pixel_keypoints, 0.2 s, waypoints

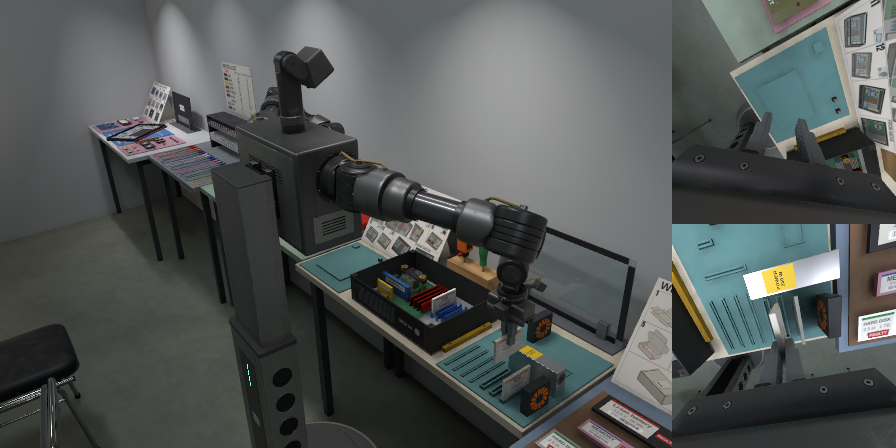R 437 290 1427, 7 90 42, 56 31 -77, 6. L -9 -55 2084, 7 90 42, 99 -3 -10, 33. Base. Camera 1054, -7 -91 -42

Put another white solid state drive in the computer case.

R673603497667661495673666499 L494431500 B500500500
